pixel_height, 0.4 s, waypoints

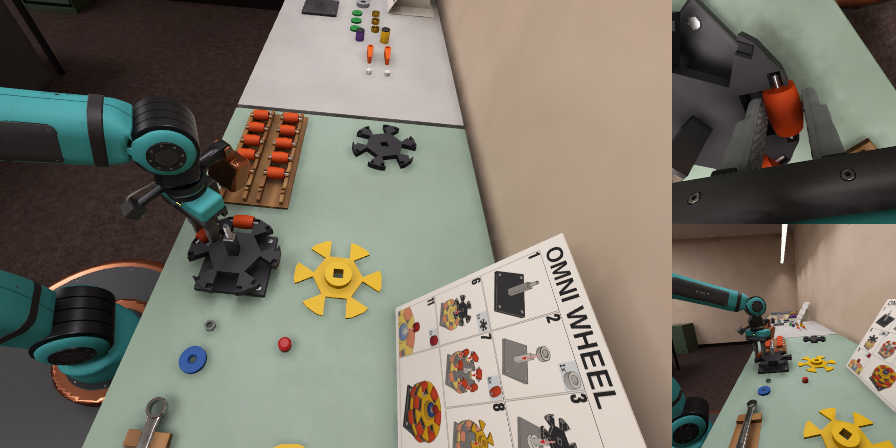R -219 534 376, 0 100 0, -82 0 57, 30. Camera 581, 4 80 60, 100 -5 0

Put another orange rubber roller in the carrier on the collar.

R205228056500500500510
